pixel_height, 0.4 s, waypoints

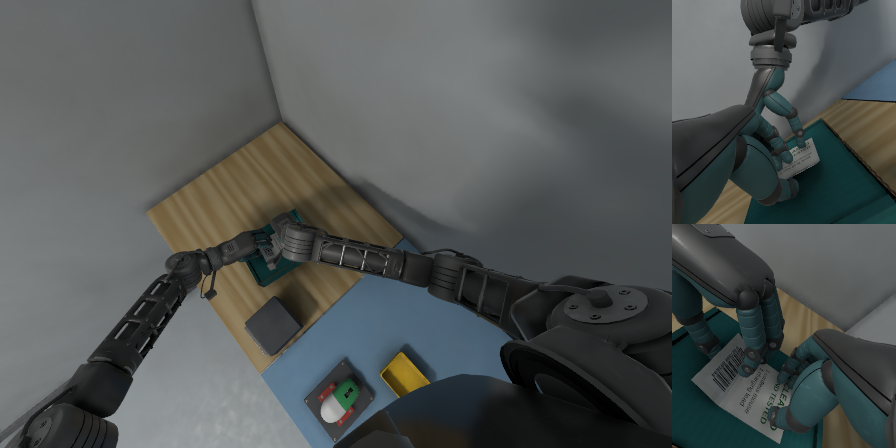R -157 771 259, -1 100 1, -55 -2 83, 31, tips 15 24 124, 21 69 125, 4 71 125, -12 71 121. L -215 763 218, 41 87 27, -72 49 -49, 19, tips 15 -28 124, 22 -63 125, 4 -62 125, -13 -63 121. Base. Camera 855, 0 93 36, 100 0 0

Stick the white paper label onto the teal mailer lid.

R286237077499500499504t500500500i500507502m500499501r500500500 L260251089495500507509t497509501i500500500m500500500r500500500 B500500500
